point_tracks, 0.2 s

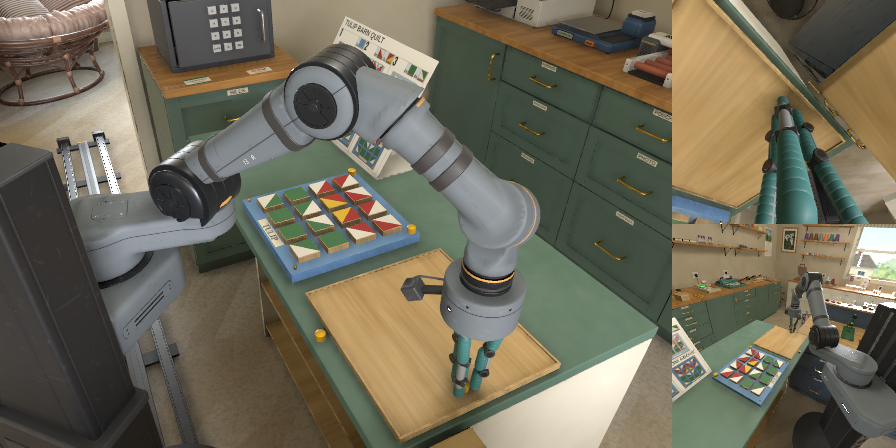R 187 229 786, 0 81 59, 43 53 -73, 17. Base. Camera 671, 0 -81 -58
0: (475.1, 322.0, 0.716)
1: (455.4, 370.4, 0.800)
2: (470.6, 389.1, 0.773)
base: (0.000, 0.000, 0.000)

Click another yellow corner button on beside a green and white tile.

0: (477.2, 311.3, 0.705)
1: (458.7, 363.5, 0.786)
2: (470.9, 378.2, 0.765)
